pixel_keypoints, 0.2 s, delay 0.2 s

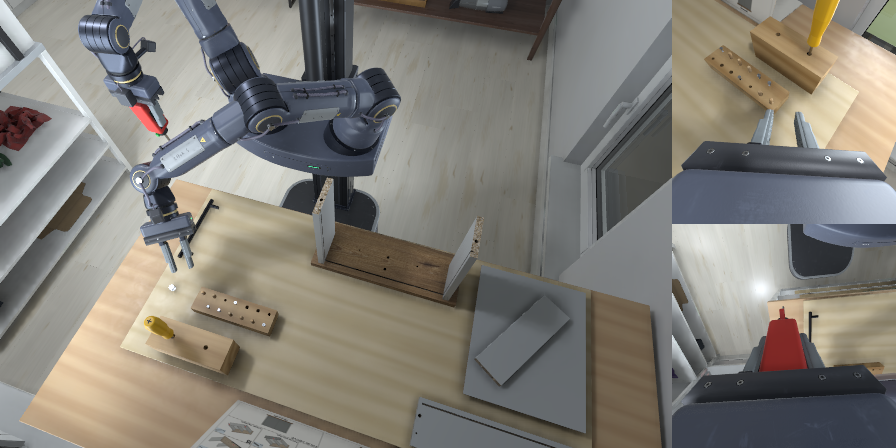R -456 -262 970, 1 51 86, 95 26 -17, 42. L -379 101 964, 21 94 26, -96 25 -13, 30. Base. Camera 988, -2 -51 -86

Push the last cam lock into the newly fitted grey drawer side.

R294281499308337498325344500 L322516542322585541341582537 B500500500
